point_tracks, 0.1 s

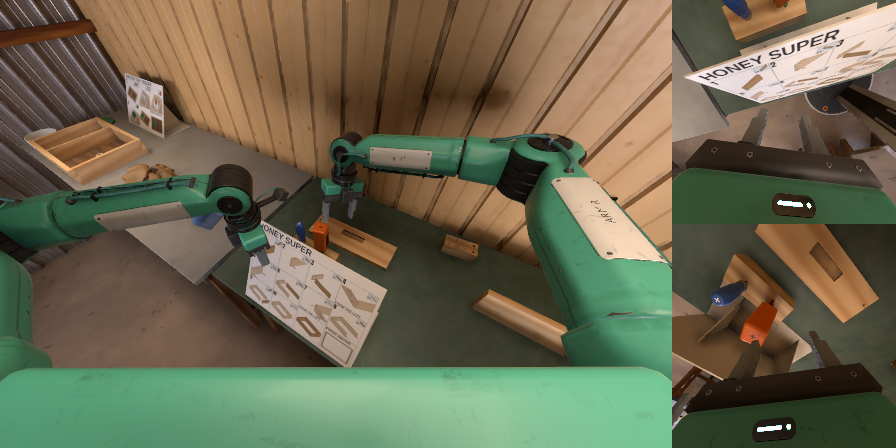R 7 -25 691, -10 76 64, 93 -16 34, 71. L -189 72 568, 0 64 77, 51 66 -55, 48. Base. Head 0 50. Camera 1570, 0 -64 -77
0: (342.1, 179.9, 0.614)
1: (323.2, 216.9, 0.676)
2: (350.8, 212.6, 0.706)
10: (245.3, 220.6, 0.476)
11: (264.3, 261.9, 0.550)
12: (255.3, 242.1, 0.587)
base: (0.000, 0.000, 0.000)
head: (-0.001, 0.873)

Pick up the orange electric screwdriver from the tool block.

0: (339.6, 180.1, 0.614)
1: (320.0, 215.6, 0.680)
2: (349.0, 214.5, 0.700)
10: (245.3, 220.6, 0.476)
11: (264.2, 261.9, 0.550)
12: (255.2, 242.1, 0.587)
